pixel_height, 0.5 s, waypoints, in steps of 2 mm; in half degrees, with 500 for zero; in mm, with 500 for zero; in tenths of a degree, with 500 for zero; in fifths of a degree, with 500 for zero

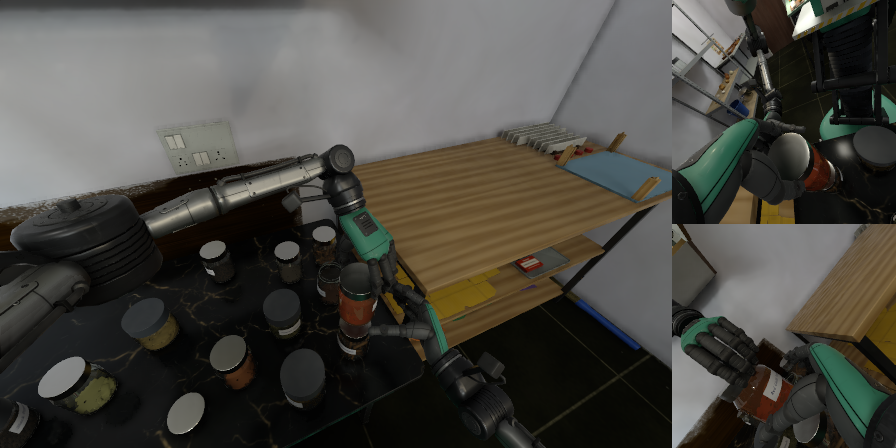R 95 465 285, -91 2 41, 41 -1 91, 96, tips 15 -14 122, 21 105 124, 4 106 125, -12 107 122, -28 105 102. L 47 406 310, -3 100 -3, -66 0 75, 64, tips 21 -10 125, 22 -91 125, 3 -87 125, -12 -78 121, -27 -85 109. Base. Head 0 36. Camera 1335, 0 66 76, 100 0 0

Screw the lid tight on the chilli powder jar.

R397293451495476486500t500500500i500500500m500500500r500500500l500501499 L323275467500482500484t499461490i498526498m502513498r500501500l500500500 B500501500 E501498
